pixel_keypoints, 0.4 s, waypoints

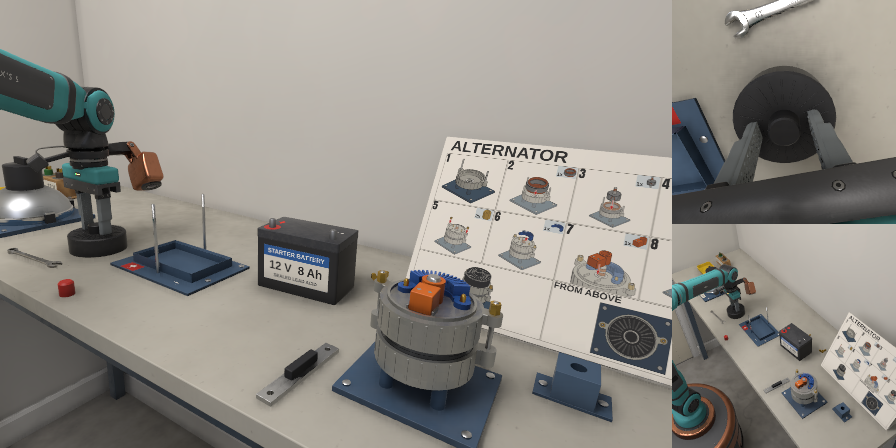R -480 3 838, -5 96 28, -87 -18 46, 48. Base. Camera 318, 5 -96 -29

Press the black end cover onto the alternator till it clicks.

R255412500266503511257499489 B500500500
